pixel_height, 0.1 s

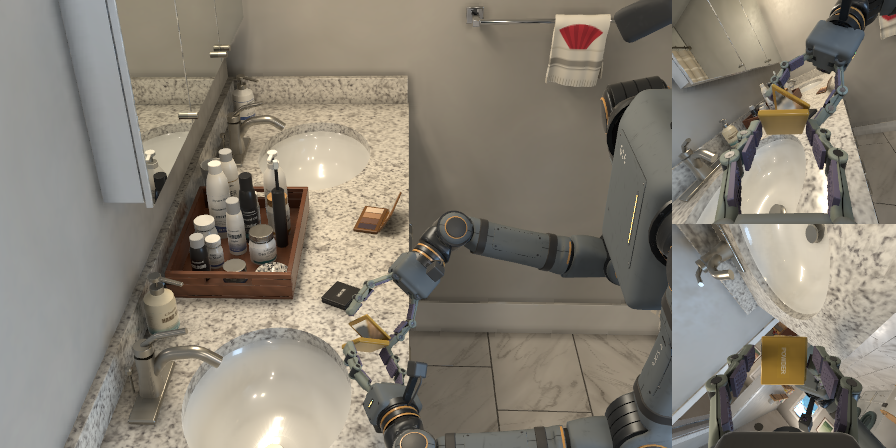R 25 956 1127, -66 45 -60, 69 67 -26, 76. L 19 968 1067, -28 -4 96, 87 41 27, 59. Camera 1106, -2 55 84, 100 4 0

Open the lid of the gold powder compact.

R368329146510487490500 L368353138500500500491
